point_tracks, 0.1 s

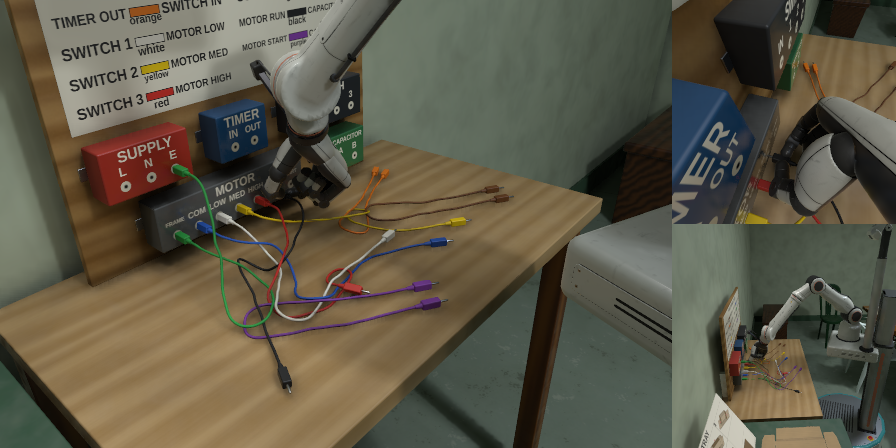R -97 -44 1033, -51 68 52, 67 -6 74, 0, tips 26 52 154, 26 79 156, 9 65 88, -14 62 80, -31 59 72. Base. Camera 497, -4 -88 -48
0: (314.3, 150.3, 0.970)
1: (277.8, 199.4, 1.025)
2: (285.9, 199.1, 1.040)
3: (0.026, 0.052, 0.154)
4: (0.026, 0.079, 0.156)
5: (0.009, 0.065, 0.088)
6: (-0.014, 0.062, 0.080)
7: (-0.031, 0.059, 0.072)
base: (0.000, 0.000, 0.000)

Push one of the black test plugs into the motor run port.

0: (311.3, 148.7, 0.972)
1: (275.0, 197.8, 1.027)
2: (283.1, 197.5, 1.042)
3: (0.029, 0.071, 0.144)
4: (0.030, 0.060, 0.145)
6: (-0.014, 0.062, 0.079)
7: (-0.031, 0.059, 0.073)
